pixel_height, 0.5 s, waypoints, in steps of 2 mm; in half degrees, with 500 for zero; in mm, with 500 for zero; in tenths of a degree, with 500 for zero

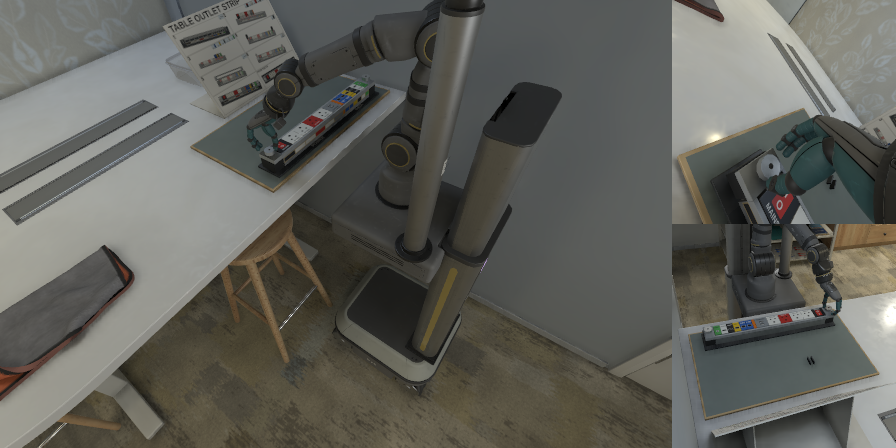R -222 528 715, 1 100 0, -96 1 29, 33, tips 6 14 104, 18 60 105, 4 60 105. Base. Camera 1607, -5 77 64, 100 6 0

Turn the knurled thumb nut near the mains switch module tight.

R267149538500500501496t507504500i500500500m500500500 B500500500
